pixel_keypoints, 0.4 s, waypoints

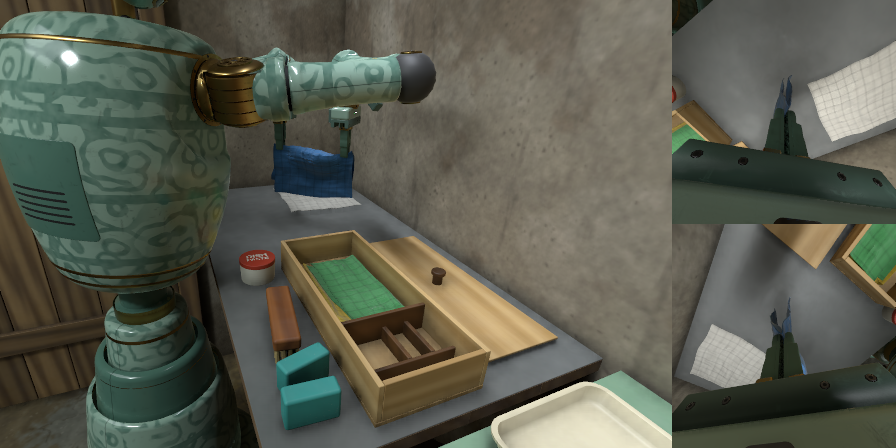R 24 -194 1043, -3 92 39, -34 36 -87, 3. L -159 -227 1102, -3 92 39, 32 -36 88, 3. Base. Camera 1263, 3 -92 -39

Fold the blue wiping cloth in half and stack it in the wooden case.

R510324500510391503507393496 L443316500447380503441382496 B503502367
